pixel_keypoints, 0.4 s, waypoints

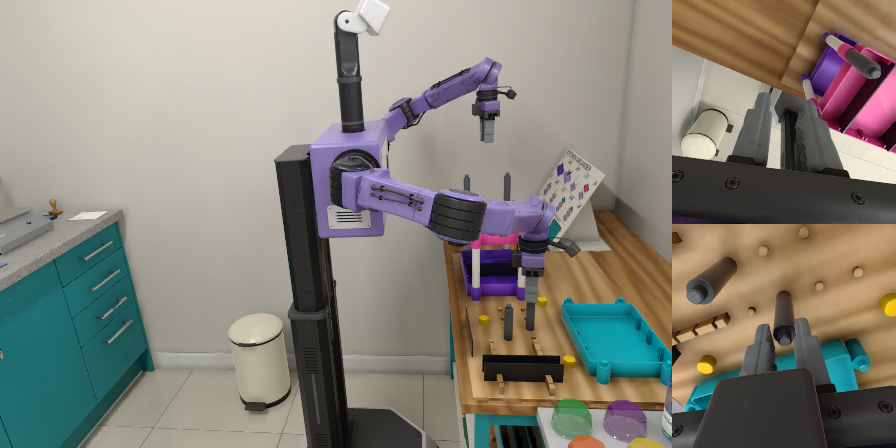R 483 175 1245, 9 94 33, 34 -34 88, 21. L 495 -282 1652, 9 94 33, 8 32 -94, 25. Base. Camera 1550, -9 -94 -33

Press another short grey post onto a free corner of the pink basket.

R696530496694601504693594489 L649315500651372500646369500 B500500500
